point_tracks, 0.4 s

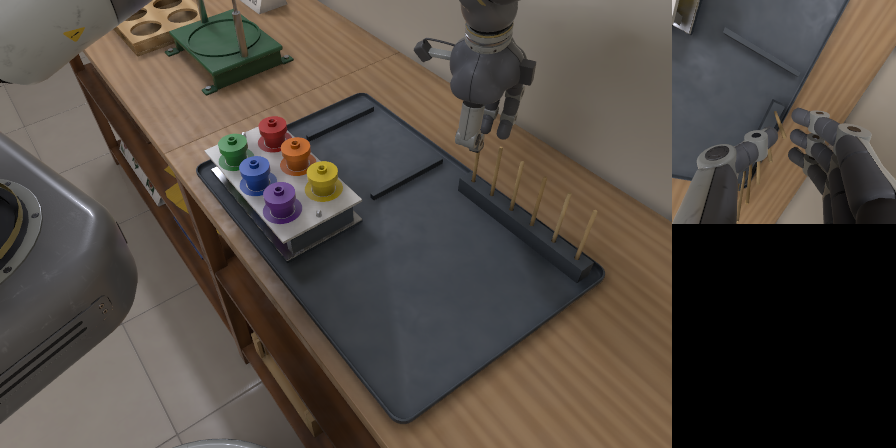R 226 -145 872, 16 54 82, 49 -77 41, 16, tips 0 -20 175, 30 18 178, 0 18 178, -30 18 178. Camera 690, -6 -68 -73
0: (484.5, 71.0, 0.773)
1: (475.6, 138.1, 0.865)
2: (484.2, 122.1, 0.879)
3: (0.000, -0.020, 0.175)
4: (0.030, 0.018, 0.178)
5: (0.000, 0.018, 0.178)
6: (-0.030, 0.018, 0.178)

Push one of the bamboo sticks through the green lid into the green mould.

0: (483.3, 75.9, 0.778)
1: (474.7, 141.9, 0.870)
2: (483.2, 126.2, 0.884)
3: (0.000, -0.019, 0.176)
4: (0.030, 0.015, 0.178)
5: (0.000, 0.016, 0.178)
6: (-0.030, 0.016, 0.178)
